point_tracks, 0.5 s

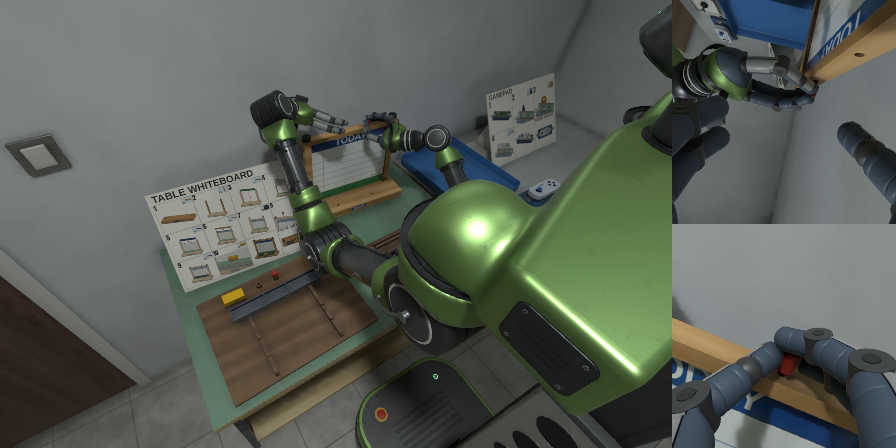R 106 -327 1072, -58 -60 55, 74 -67 5, 1, tips 0 -9 145, 12 3 144, -12 16 147. L -8 -294 960, 79 2 62, -51 -53 67, 73, tips 0 45 146, 12 -44 147, -12 -45 147. Base. Camera 874, 1 -68 -73
0: (393.9, 137.5, 1.005)
1: (365.9, 122.6, 1.071)
2: (370.7, 118.2, 1.072)
3: (0.000, -0.009, 0.145)
4: (0.012, 0.003, 0.144)
5: (-0.012, 0.016, 0.147)
10: (296.0, 110.8, 0.886)
11: (324.1, 114.9, 0.991)
12: (340.7, 125.5, 0.929)
13: (0.000, 0.045, 0.146)
14: (0.012, -0.044, 0.147)
15: (-0.012, -0.045, 0.147)
base: (0.000, 0.000, 0.000)

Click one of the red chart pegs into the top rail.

0: (393.6, 137.2, 1.006)
1: (365.7, 122.6, 1.072)
2: (370.3, 118.4, 1.074)
3: (0.000, -0.010, 0.145)
4: (0.012, 0.004, 0.144)
5: (-0.012, 0.017, 0.147)
10: (295.9, 110.8, 0.887)
11: (323.9, 114.9, 0.993)
12: (340.6, 125.5, 0.930)
13: (0.000, 0.046, 0.146)
14: (0.012, -0.045, 0.147)
